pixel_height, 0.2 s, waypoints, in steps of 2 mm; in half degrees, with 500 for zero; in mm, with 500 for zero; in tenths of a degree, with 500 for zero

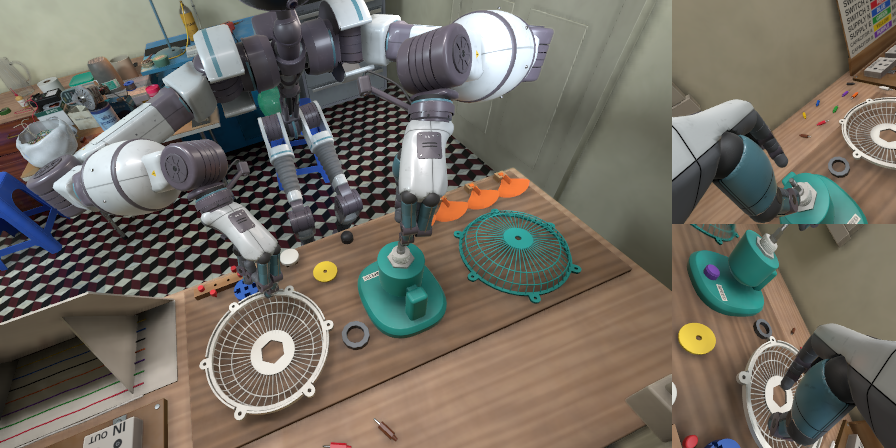R -225 539 357, -17 95 -26, 79 -2 -61, 21, tips 21 29 153, 22 86 155, 9 54 93. L 58 422 370, -17 98 -6, -1 6 100, 19, tips 22 -29 153, 23 -82 154, 9 -54 92. Base. Camera 1454, -10 73 67, 99 13 0

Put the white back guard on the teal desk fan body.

R237302458502523498496t500502500i500499500m500500501 L380251499502492503497t500495499i500503499m500500501 B500500500
